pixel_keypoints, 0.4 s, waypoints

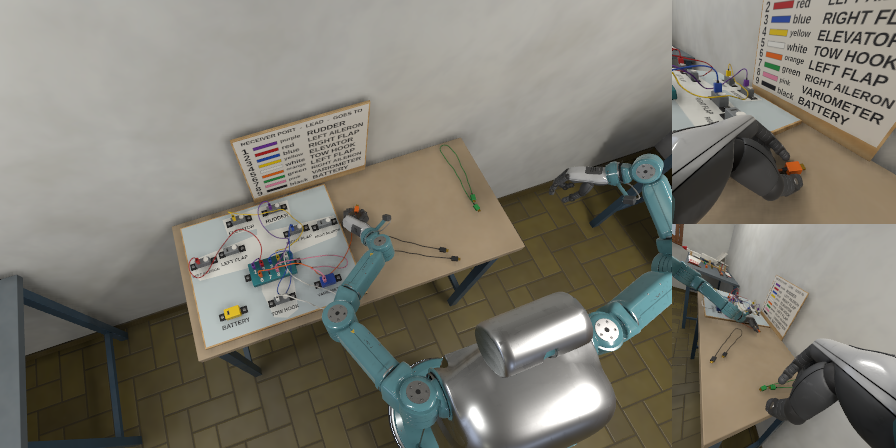R 665 -86 1261, -26 53 80, -85 -52 7, 15, tips 15 26 124, 15 68 126, 7 44 74. L 72 -45 1510, 14 -49 86, 99 14 -8, 14, tips 16 -26 124, 16 -67 125, 7 -43 74. Base. Camera 1356, -2 -43 -90

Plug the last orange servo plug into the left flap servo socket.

R750418501727461500715450501t500499501i500500500m500500500 L516504502523481503516480502t499496500i500507500m500500500 B500500500
